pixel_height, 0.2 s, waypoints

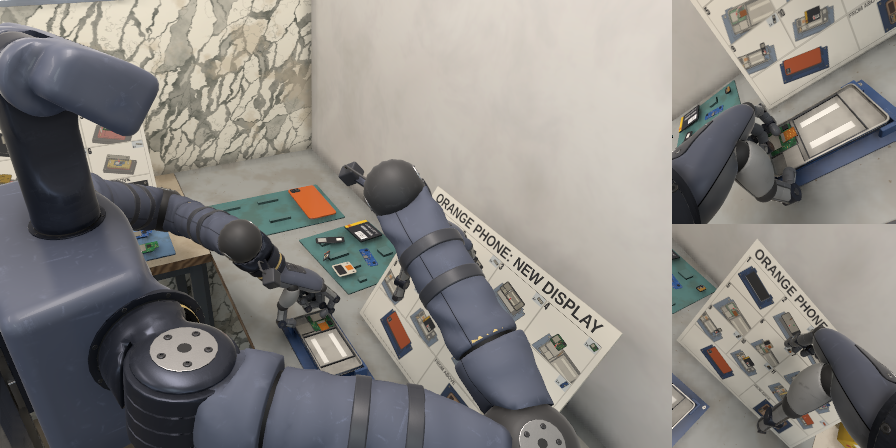R 148 512 648, 0 100 0, 78 0 63, 96, tips 15 -12 123, 21 106 124, 4 106 125, -13 107 122, -28 104 102. L -36 714 760, 6 99 -13, -91 0 -42, 30, tips 16 -16 107, 16 -78 107, 6 -44 74, -10 -40 66, -22 -39 59. Base. Camera 749, 1 54 84, 100 -2 0

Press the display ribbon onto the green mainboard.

R425277237 L315304049500500500501i500500500m500500500r500500500l500500500 B500500500
